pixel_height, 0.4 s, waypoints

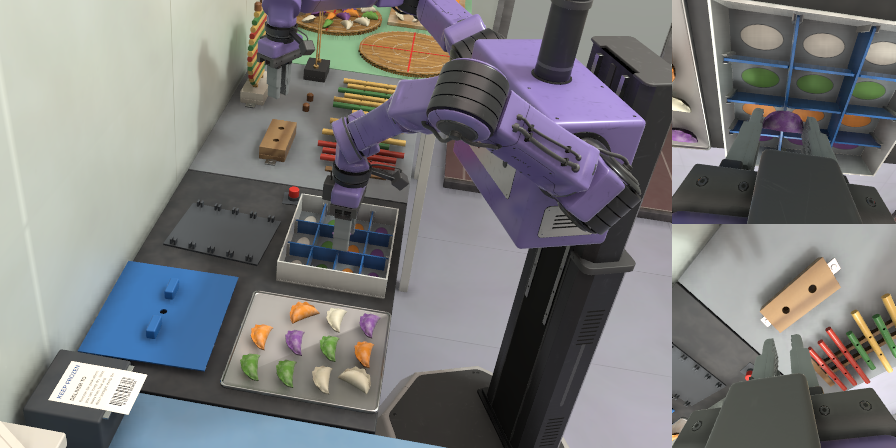R -61 764 1582, 0 100 0, 61 0 79, 18. L 90 854 1180, 0 100 0, 22 0 98, 47. Base. Camera 926, 5 57 82, 100 -9 0

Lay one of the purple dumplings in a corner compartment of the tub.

R277089162500500500500 L380209071497494487499 B501500501
